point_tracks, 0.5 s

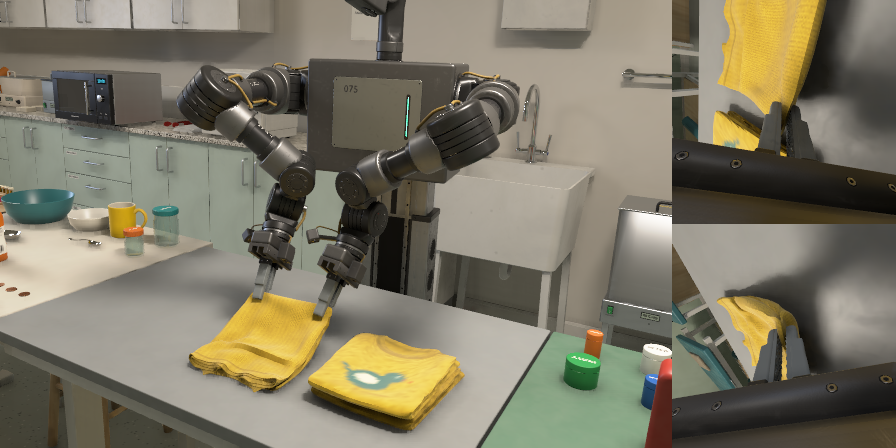R -155 146 1264, -22 92 -32, 38 39 84, 7. L -27 169 1195, -41 89 -23, 38 39 84, 8. Base. Camera 1318, 3 -96 -27
0: (274.4, 239.6, 1.303)
1: (256.3, 291.9, 1.253)
2: (262.7, 295.8, 1.276)
10: (346.2, 254.8, 1.222)
11: (324.1, 312.1, 1.206)
12: (318.4, 308.3, 1.183)
base: (0.000, 0.000, 0.000)

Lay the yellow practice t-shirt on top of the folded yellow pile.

0: (267.8, 208.4, 1.264)
1: (252.7, 264.2, 1.228)
2: (259.6, 266.8, 1.250)
10: (342.2, 221.9, 1.183)
11: (323.1, 281.8, 1.181)
12: (316.8, 279.2, 1.157)
